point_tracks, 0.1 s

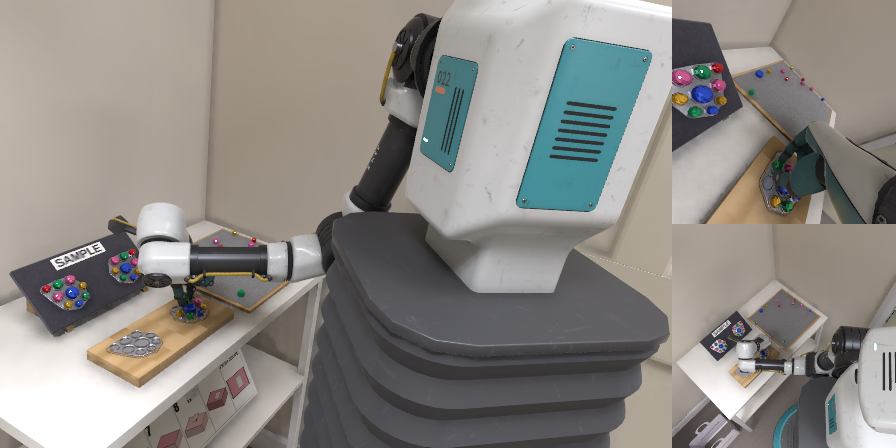R -302 147 970, -14 91 38, 27 -33 90, 3, tips 15 35 124, 16 61 125, 7 45 63, -10 43 56, -22 41 51. Base. Camera 591, 15 -91 -38
0: (186.4, 242.6, 0.924)
1: (181.7, 299.0, 0.960)
2: (188.0, 293.7, 0.980)
3: (0.015, 0.035, 0.124)
4: (0.016, 0.061, 0.125)
5: (0.007, 0.045, 0.063)
6: (-0.010, 0.043, 0.056)
7: (-0.022, 0.041, 0.051)
base: (0.000, 0.000, 0.000)

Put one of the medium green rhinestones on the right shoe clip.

0: (186.3, 243.1, 0.925)
1: (182.1, 299.1, 0.962)
2: (187.6, 294.4, 0.980)
3: (0.015, 0.035, 0.123)
4: (0.016, 0.060, 0.125)
5: (0.006, 0.045, 0.063)
6: (-0.011, 0.044, 0.055)
7: (-0.021, 0.041, 0.051)
